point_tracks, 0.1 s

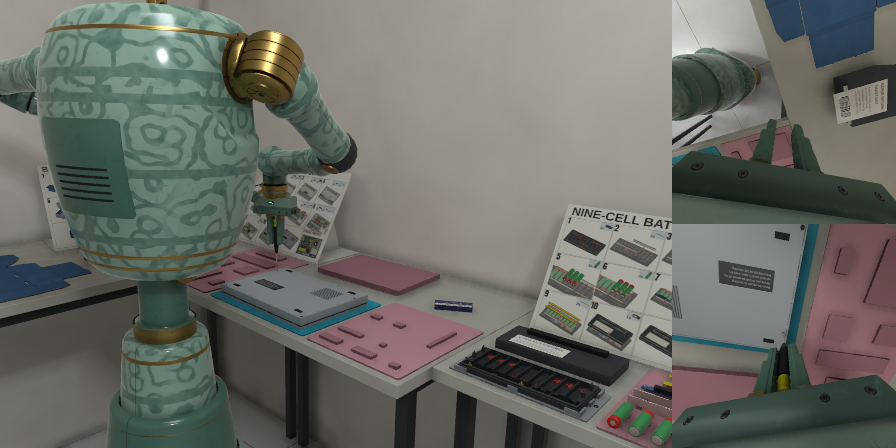R -163 43 1543, 0 97 22, -92 -9 38, 14. L -588 -43 1532, -1 97 23, -25 -22 94, 22. Base. Camera 506, 1 -97 -22
0: (274.0, 195.1, 1.516)
1: (280.6, 239.2, 1.537)
2: (269.7, 238.0, 1.549)
10: (113.8, 162.9, 1.504)
11: (118.3, 205.7, 1.552)
12: (116.6, 208.8, 1.512)
base: (0.000, 0.000, 0.000)

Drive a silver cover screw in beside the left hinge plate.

0: (274.0, 195.3, 1.516)
1: (277.0, 239.5, 1.535)
2: (273.2, 238.0, 1.551)
